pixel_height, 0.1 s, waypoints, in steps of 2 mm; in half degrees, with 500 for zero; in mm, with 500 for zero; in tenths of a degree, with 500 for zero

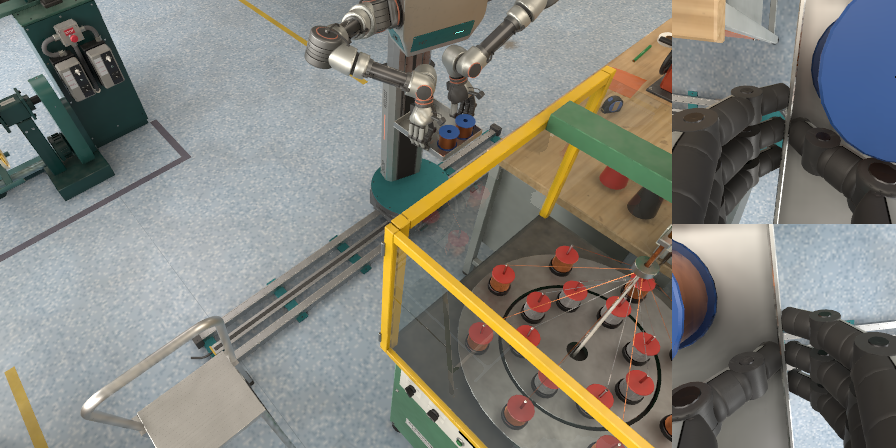R 238 1189 1263, 5 97 -22, -77 -10 -62, 0, tips 0 -9 144, 23 6 146, 0 6 146, -23 6 146. L 391 1188 1390, 21 97 -9, -75 10 -66, 0, tips 0 10 144, 23 -5 147, 0 -5 146, -23 -5 146. Base. Camera 2277, -4 79 61, 100 5 0

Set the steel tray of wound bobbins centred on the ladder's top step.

R423142545500500500500t500520489i500487494m500488495r500488495 L462116545500500500500t500477487i500513494m500512494r500514493 B515450500
